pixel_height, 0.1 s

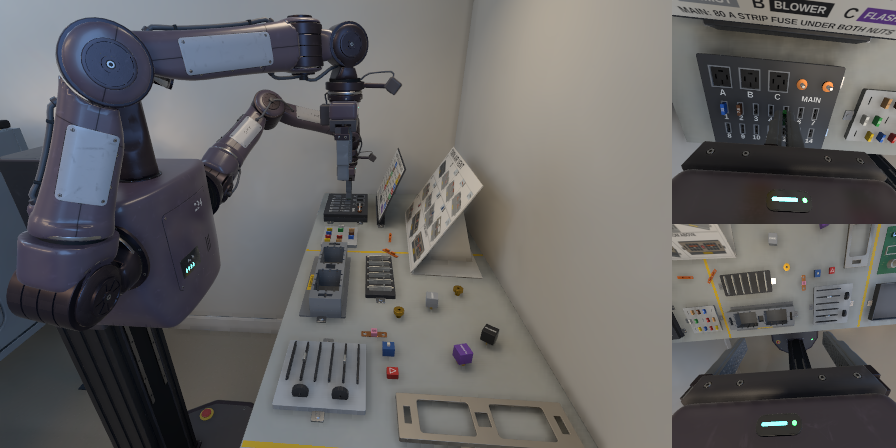R 15 181 652, 0 100 0, -9 0 -100, 110. L 42 460 1226, 0 100 0, -9 0 -100, 4. Base. Camera 536, -1 43 90, 100 2 0

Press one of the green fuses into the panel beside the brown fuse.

R344164355500500500500 L347191072501500500496 B500500500
